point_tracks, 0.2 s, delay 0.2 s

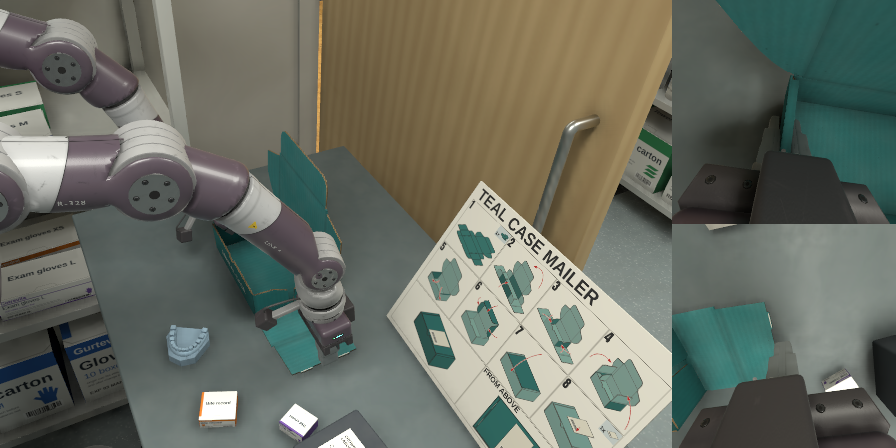R -13 213 998, 5 73 69, 46 59 -66, 0. L -166 7 1256, 51 41 75, 46 61 -64, 14. Base. Camera 846, 4 -76 -64
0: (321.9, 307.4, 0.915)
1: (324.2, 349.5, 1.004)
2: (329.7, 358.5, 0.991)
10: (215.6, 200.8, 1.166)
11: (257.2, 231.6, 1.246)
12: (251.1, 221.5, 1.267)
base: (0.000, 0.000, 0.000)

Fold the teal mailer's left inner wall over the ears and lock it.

0: (323.3, 319.8, 0.926)
1: (325.5, 360.8, 1.014)
2: (331.0, 369.8, 1.001)
10: (213.8, 205.7, 1.170)
11: (255.0, 233.5, 1.253)
12: (250.6, 225.9, 1.269)
